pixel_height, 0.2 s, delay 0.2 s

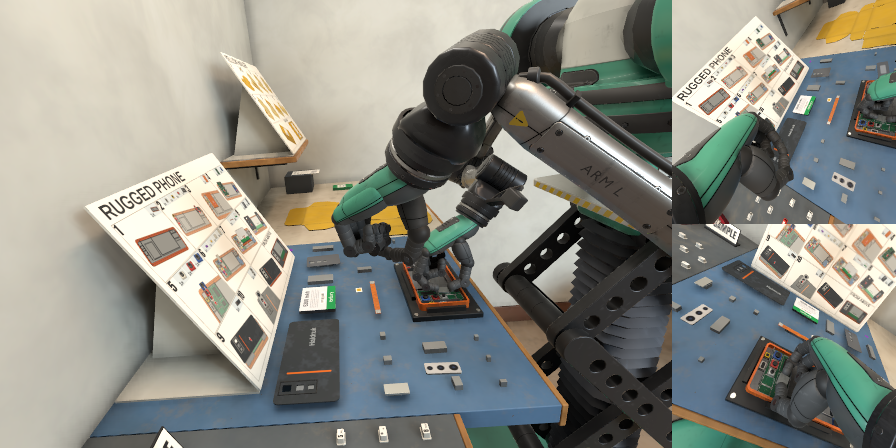R 160 334 562, -1 99 -15, -100 0 5, 6, tips 19 31 107, 18 60 109, 7 44 66, -10 42 59, -22 41 53. L 48 181 375, 10 99 12, 75 0 -66, 0, tips 18 -39 106, 19 -51 107, 7 -44 68, -9 -41 61, -21 -40 55. Base. Camera 349, -3 32 95, 100 8 0

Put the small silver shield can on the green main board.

R441291015500500500502t500499500i500502500m500500500r500500500l500500500 L389263169500500500501t500498499i500502499m500500501r500500500l500500500 B500500500
